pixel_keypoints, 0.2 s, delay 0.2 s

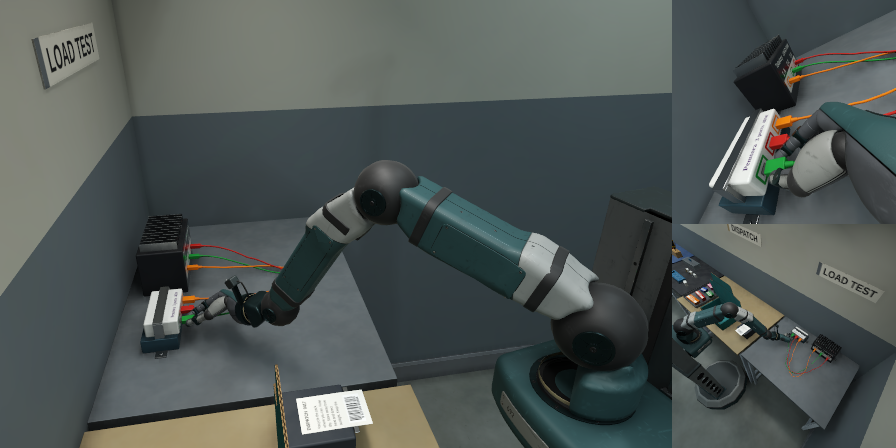R -314 203 1090, -91 41 2, -10 -27 96, 3, tips 10 35 124, 15 60 126, 7 45 63. Base. Camera 705, 0 -90 -43

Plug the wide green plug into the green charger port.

R404607500354643503355638497t509533485i507465482m500499500 B500500500
